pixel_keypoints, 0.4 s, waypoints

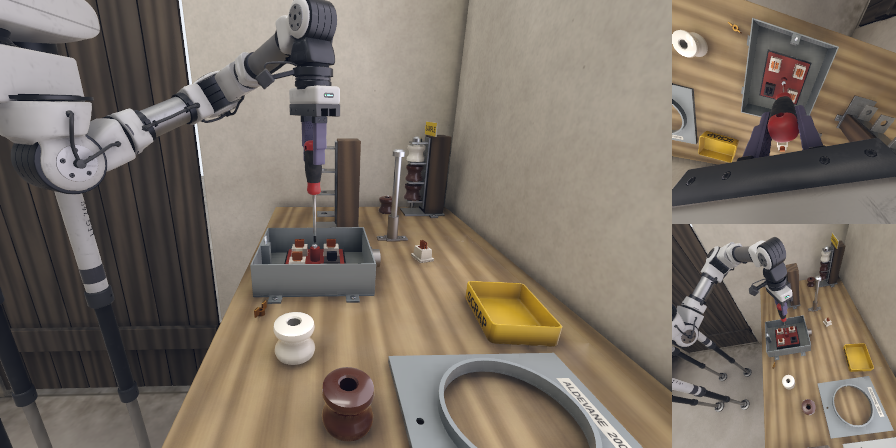R -41 -127 627, -1 94 33, -51 -29 81, 31. Base. Camera 330, 1 -94 -33

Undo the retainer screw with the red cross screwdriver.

R476298501482402507472398495 B500500500
